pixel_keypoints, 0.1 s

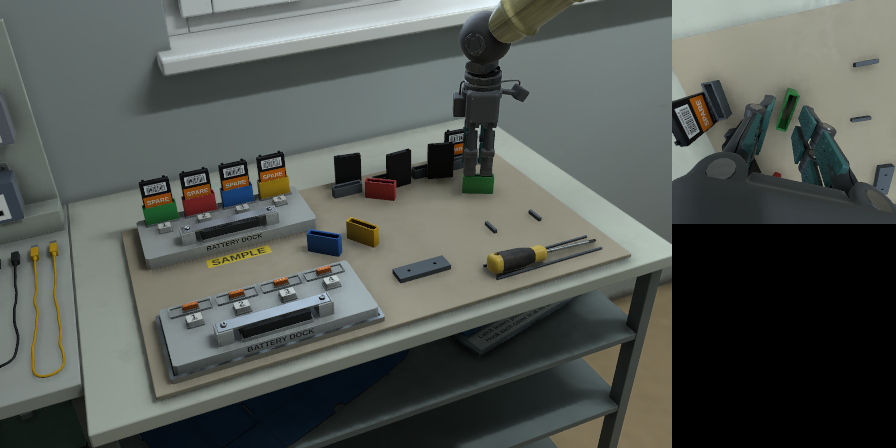R 262 -118 1262, 5 84 54, -10 54 -84, 34. Base. Camera 667, -5 -84 -54

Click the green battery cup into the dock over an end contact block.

R643316500638397500640416500 B500500500
